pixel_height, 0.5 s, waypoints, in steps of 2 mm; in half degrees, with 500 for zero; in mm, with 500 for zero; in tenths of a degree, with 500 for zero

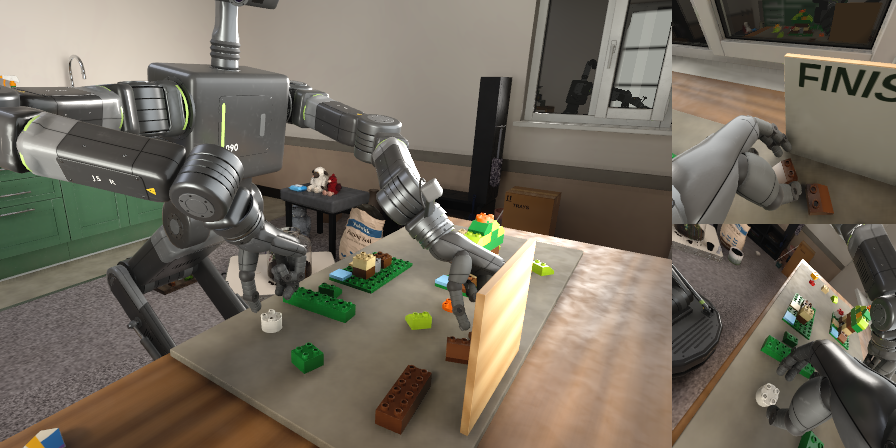R -97 310 595, 0 100 0, 62 0 79, 41, tips 15 19 124, 24 75 125, 7 75 125, -10 40 66, -21 39 60. L 217 327 557, 0 83 -56, -100 0 -1, 41, tips 15 -19 125, 24 -74 126, 6 -75 125, -10 -40 66, -21 -39 59. Base. Camera 1117, 0 31 95, 100 -1 0

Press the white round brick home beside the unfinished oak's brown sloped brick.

R269295403500500500501t500500500i500500500m500500500r500500500l500500500 L483330386500500500499t500500500m500500500r500500500l500500500 B500500500
